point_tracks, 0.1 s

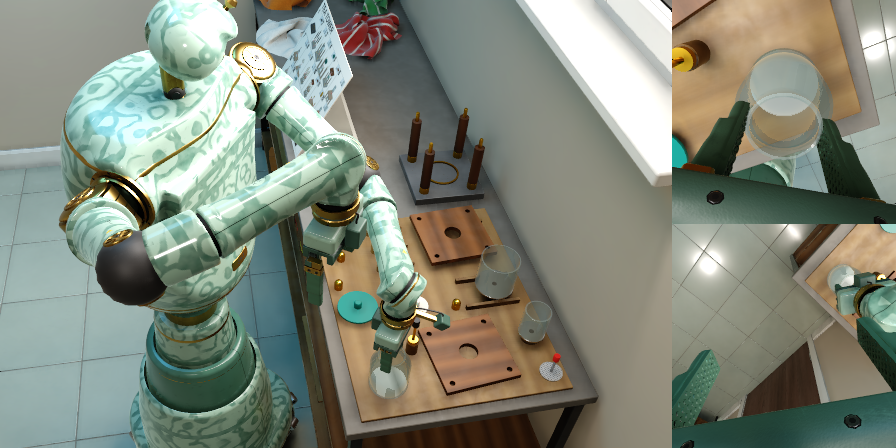R -5 69 1105, -3 72 70, 40 -63 66, 110. L 112 262 1452, -3 71 70, -42 63 -65, 54. Base. Camera 1314, 3 -71 -70
0: (333.5, 211.3, 1.021)
1: (313.3, 298.4, 1.062)
2: (348.1, 240.9, 1.148)
10: (396.3, 316.5, 1.367)
11: (384.0, 367.8, 1.428)
12: (397.9, 340.1, 1.476)
base: (0.000, 0.000, 0.000)

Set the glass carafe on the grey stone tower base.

0: (333.4, 210.9, 1.021)
1: (313.3, 298.1, 1.062)
2: (348.1, 240.6, 1.148)
10: (398.6, 301.9, 1.344)
11: (387.2, 352.7, 1.408)
12: (398.9, 328.8, 1.449)
